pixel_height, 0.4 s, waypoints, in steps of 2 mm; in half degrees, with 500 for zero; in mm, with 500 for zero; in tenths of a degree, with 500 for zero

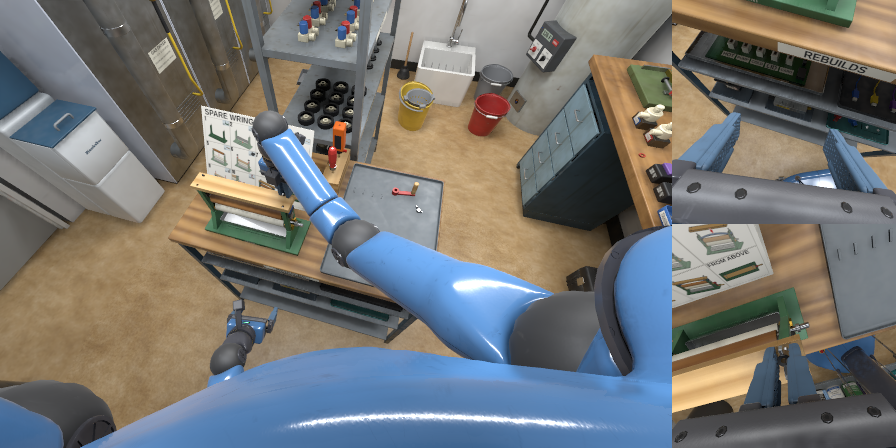R -146 642 490, 0 100 0, 91 0 -41, 14. L -238 861 202, 2 74 67, 99 7 -11, 94. Base. Camera 1748, 0 86 51, 100 0 0

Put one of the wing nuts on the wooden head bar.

R284189556500484500487 L257310444 B500500500
